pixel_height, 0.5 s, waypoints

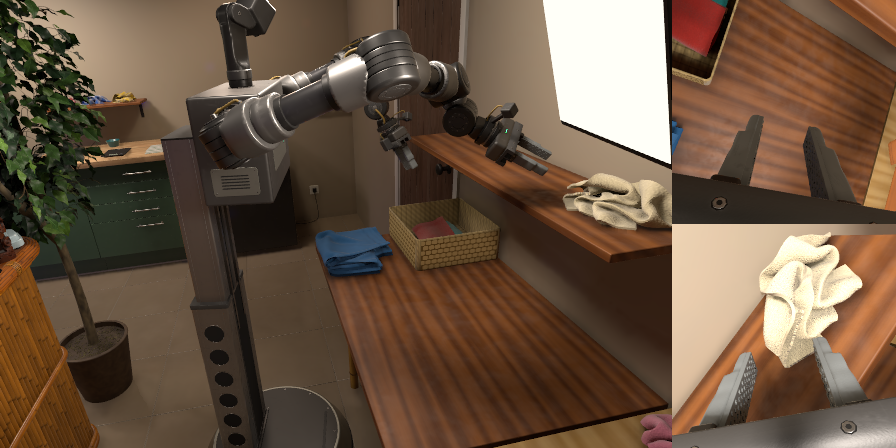R 444 288 950, 84 48 -25, -44 35 -82, 50. L 211 391 1339, 47 87 -17, 27 -32 -91, 36. Base. Camera 822, -2 40 92, 100 6 0

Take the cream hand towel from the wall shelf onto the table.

R558175492542522501480 L409164431 B500500500
